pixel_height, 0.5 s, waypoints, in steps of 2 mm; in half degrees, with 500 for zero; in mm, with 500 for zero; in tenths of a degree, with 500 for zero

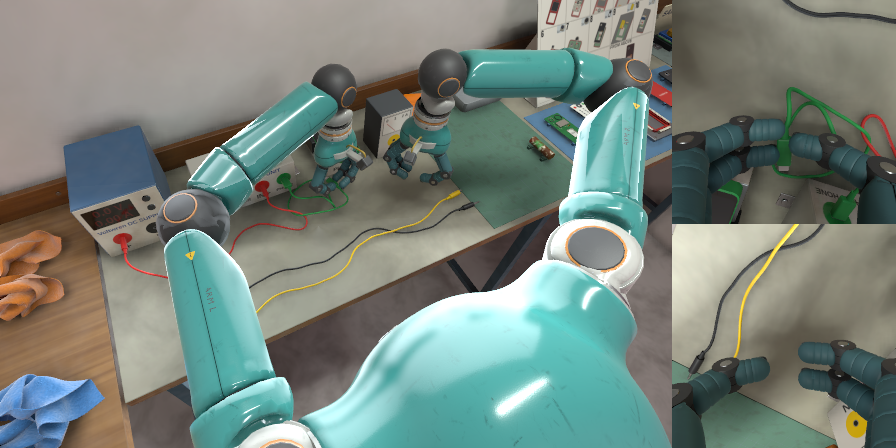R 158 596 537, -2 100 0, -89 -2 45, 21, tips 0 -19 129, 12 18 130, -12 18 130. L 2 622 535, 2 100 -1, -72 1 -70, 4, tips 0 12 129, 12 -7 130, -12 -11 131. Base. Camera 1531, 0 82 58, 100 0 0

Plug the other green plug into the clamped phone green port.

R455176463499547500499t500500500i500500501m500500500 L354174450501536500496t500482487i500513491m500517490 B500500500
